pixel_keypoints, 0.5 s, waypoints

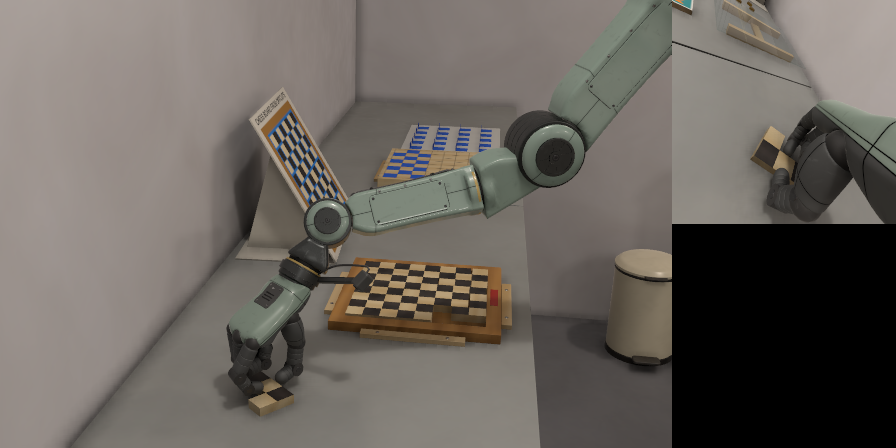R -102 244 1233, -3 95 32, -78 18 -60, 11, tips 23 34 129, 23 76 131, 8 52 83, -14 49 74. Base. Camera 660, 0 -94 -34

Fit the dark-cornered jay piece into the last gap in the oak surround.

R431617495437724493425730498t502515493i503484492m500500495r500502495 B500500500
